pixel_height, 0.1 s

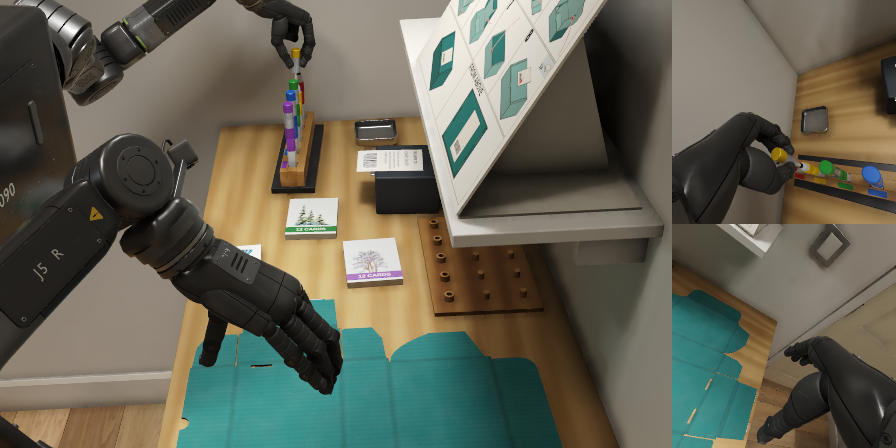R -90 544 618, 0 100 0, 99 0 -17, 96, tips 15 -12 123, 21 106 124, 4 106 125, -13 107 122, -28 104 102. L -109 620 1544, 0 100 -1, -85 0 -53, 7, tips 16 -38 123, 24 -60 125, 4 -59 124, -10 -43 56, -22 -42 51. Base. Camera 807, -3 54 84, 100 5 0

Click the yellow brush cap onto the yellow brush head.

R267359262 L293067172501500499493t502477490i497514495m501512494r499500500l500500500 B500500500
